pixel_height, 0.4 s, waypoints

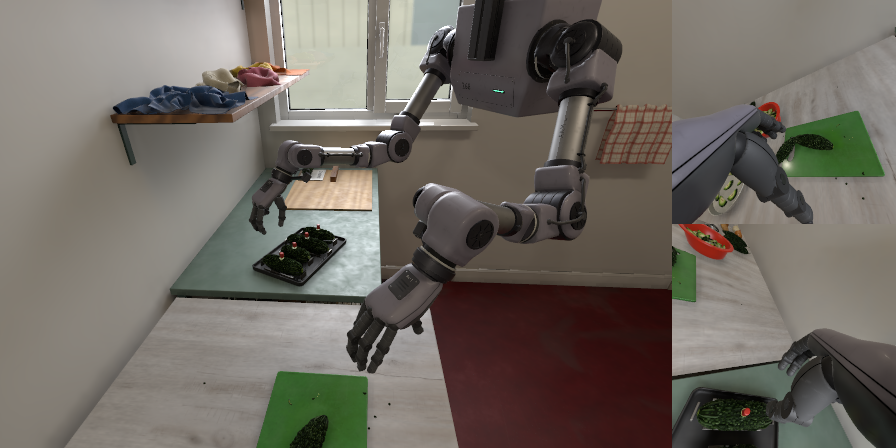R -205 497 920, 0 100 0, -77 0 -64, 46, tips 15 16 125, 23 77 125, 5 78 125, -11 40 66, -27 38 59. L 71 435 412, 0 100 0, 93 0 37, 96, tips 15 12 123, 26 -105 124, 5 -106 125, -16 -106 122, -40 -102 103. Base. Camera 674, -1 47 88, 100 3 0

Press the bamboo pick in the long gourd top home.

done
